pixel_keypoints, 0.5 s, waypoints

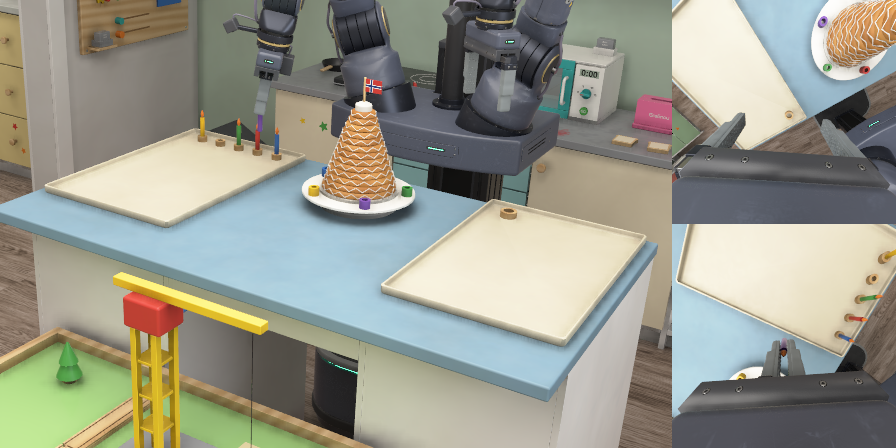R -148 -230 1936, -22 90 38, 2 -39 92, 9. L 264 -226 1729, -5 92 39, -37 -37 85, 109. Base. Camera 704, 5 -92 -39

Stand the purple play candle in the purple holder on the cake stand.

R470257443456351448459346445 L715248482682335483733367483 B500500500
